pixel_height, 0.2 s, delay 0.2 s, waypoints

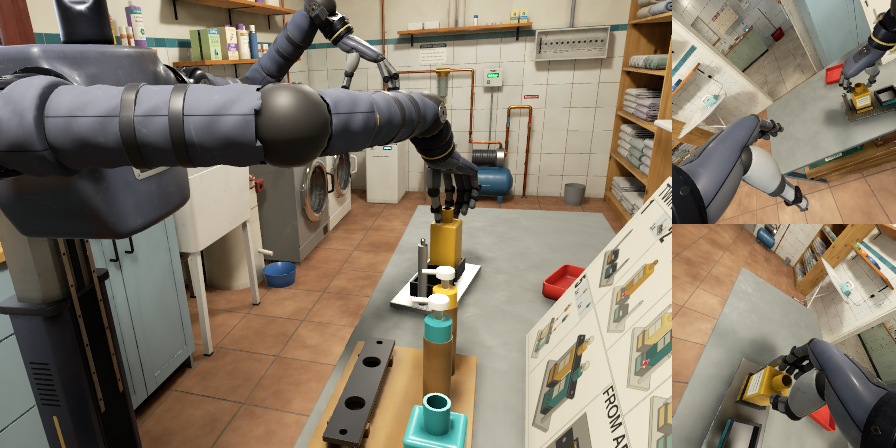R 194 282 866, 3 100 -1, 62 -1 78, 37, tips 15 21 124, 21 72 125, 4 73 126, -13 72 122, -27 75 109. L 70 79 1138, 0 100 0, -99 0 17, 96, tips 15 12 123, 21 -106 124, 4 -106 125, -13 -107 122, -28 -104 102. Base. Camera 425, -2 32 95, 100 5 0

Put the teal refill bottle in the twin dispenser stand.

R445192181501501502531t500485500i500516500m500515499r500516500l500516499 L367094346 B500500500
